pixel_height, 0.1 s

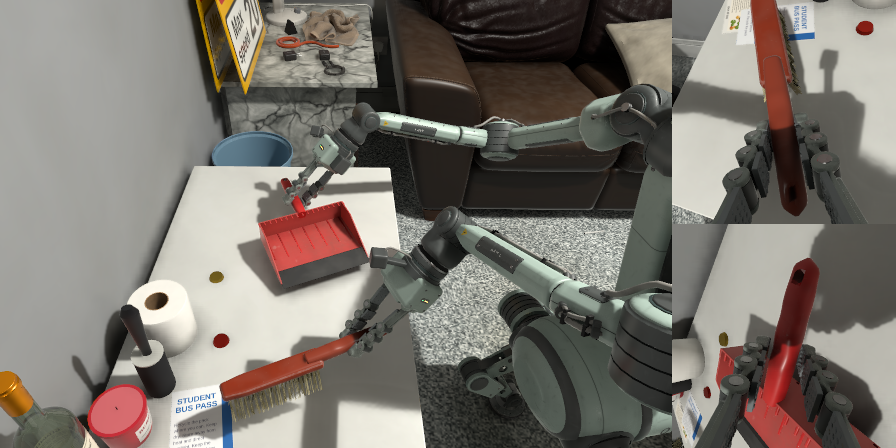R -88 703 877, -64 72 -27, 63 69 35, 29. L 35 665 465, -62 74 -26, -39 1 92, 21. Camera 782, 0 66 75, 100 0 0

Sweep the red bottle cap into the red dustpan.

R296203078499517500471 L346341118500517501480
